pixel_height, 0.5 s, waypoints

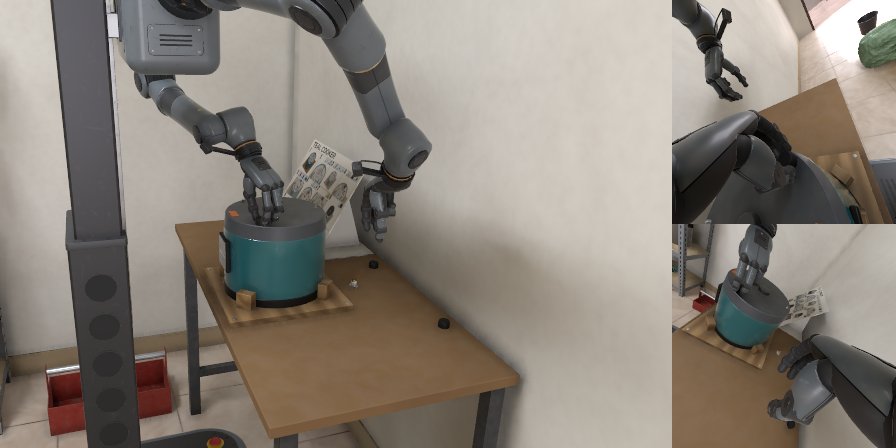R 99 414 1172, 1 100 0, -20 0 98, 42, tips 16 18 124, 26 76 125, 6 76 125, -13 40 66. L -152 451 1327, 0 100 1, -75 -1 66, 19, tips 17 -32 123, 25 -68 125, 6 -66 123, -13 -40 62. Base. Camera 682, 1 33 94, 100 -5 0

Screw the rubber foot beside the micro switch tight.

R375228268500500500499t500499500i500501500m500500500r500500500 L260216232500607500484t505466484i498521493m500514494r500499496 B500500500
